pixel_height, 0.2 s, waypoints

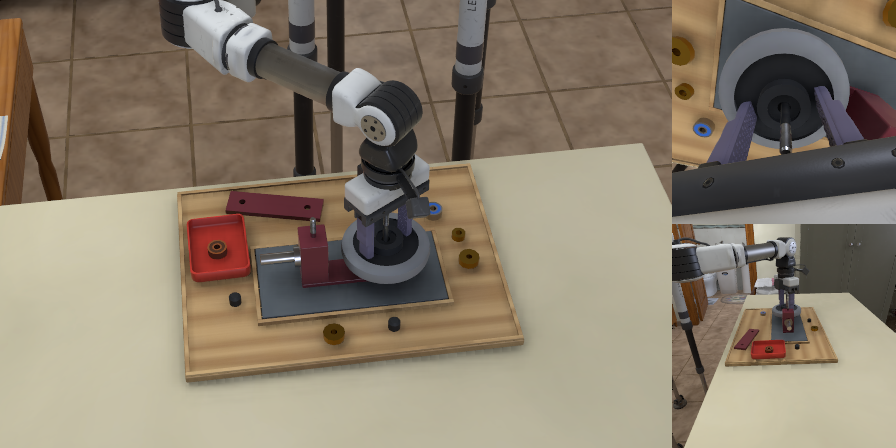R 56 1139 1054, 0 100 -1, -78 0 -63, 58. Base. Camera 1227, -1 73 69, 100 1 0

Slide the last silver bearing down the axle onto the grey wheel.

R385233093500500500500 B500500500
